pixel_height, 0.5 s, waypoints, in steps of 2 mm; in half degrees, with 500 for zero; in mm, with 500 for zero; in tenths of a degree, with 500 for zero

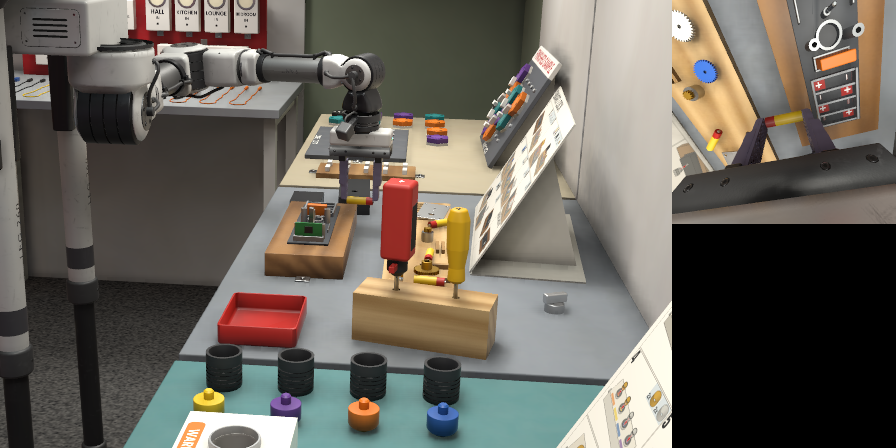R 56 461 1769, 1 100 1, -99 1 16, 47. Base. Camera 1405, 1 28 96, 100 -2 0

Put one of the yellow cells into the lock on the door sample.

R321190471500493500490 B500500500
